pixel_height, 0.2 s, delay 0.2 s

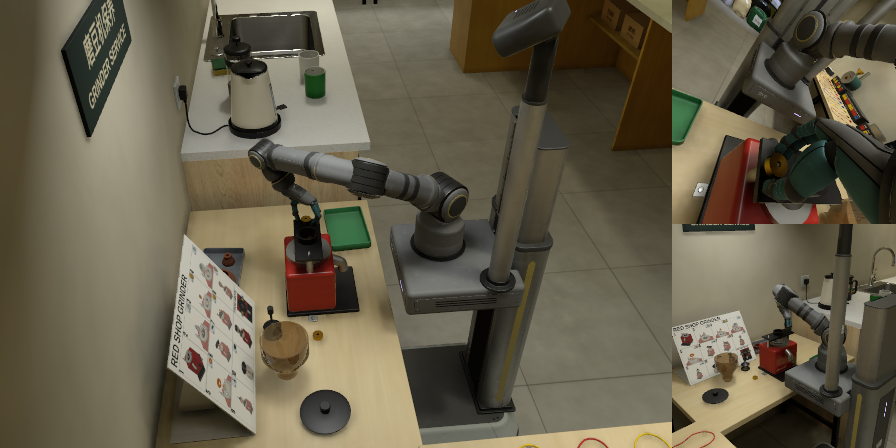R -95 1037 1331, 0 100 0, 91 0 -42, 34, tips 10 15 104, 21 62 105, 5 63 105. Base. Camera 1252, -1 62 78, 100 1 0

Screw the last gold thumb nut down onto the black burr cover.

R305216221500500500507t502497500i500504500m500504500 B500500500
